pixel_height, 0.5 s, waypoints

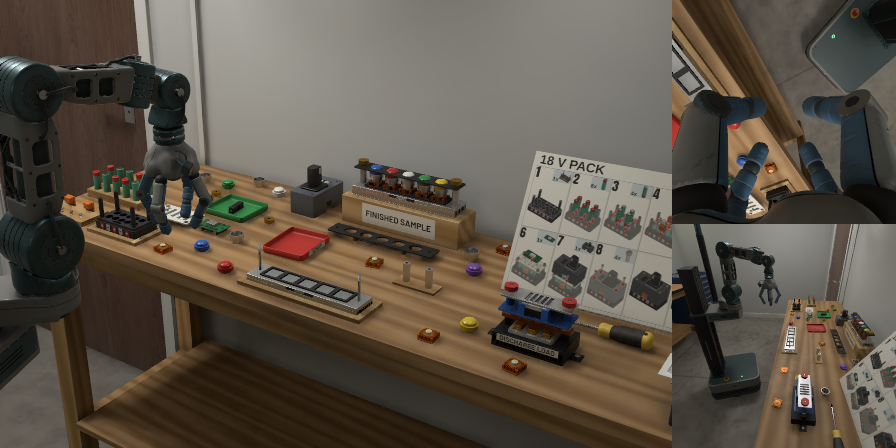R -319 689 1615, 0 100 -1, -96 0 30, 61, tips 0 -40 158, 41 0 158, 0 40 158, -40 0 158. Base. Camera 875, 0 40 92, 100 0 0

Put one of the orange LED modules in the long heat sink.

R163212124501503500499t500499500i498500499m500499499r501500499
